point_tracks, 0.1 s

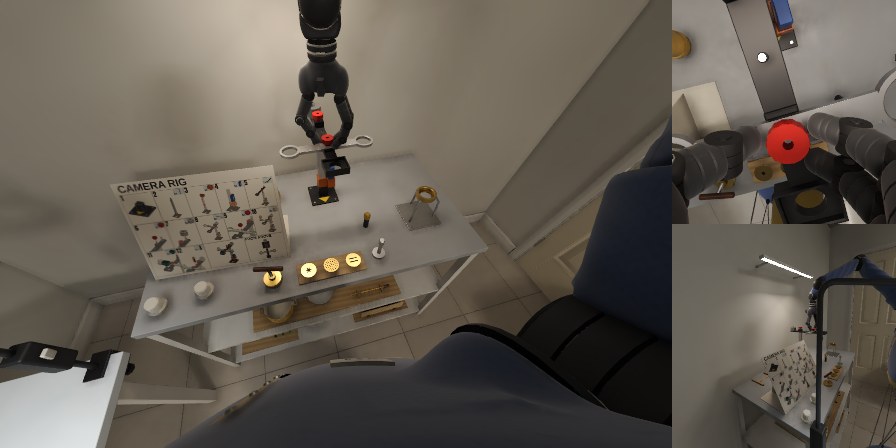R -26 -233 601, 1 62 78, 100 7 -7, 34, tips 0 -29 176, 15 27 178, -15 28 178. Base. Camera 659, 0 -62 -78
0: (322.8, 87.2, 0.507)
1: (315.3, 135.8, 0.603)
2: (335.3, 136.7, 0.599)
3: (0.000, -0.029, 0.176)
4: (0.015, 0.027, 0.178)
5: (-0.015, 0.028, 0.178)
base: (0.000, 0.000, 0.000)

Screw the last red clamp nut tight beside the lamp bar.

0: (323.7, 87.2, 0.505)
1: (315.8, 138.1, 0.594)
2: (335.1, 134.6, 0.605)
5: (-0.015, 0.027, 0.178)
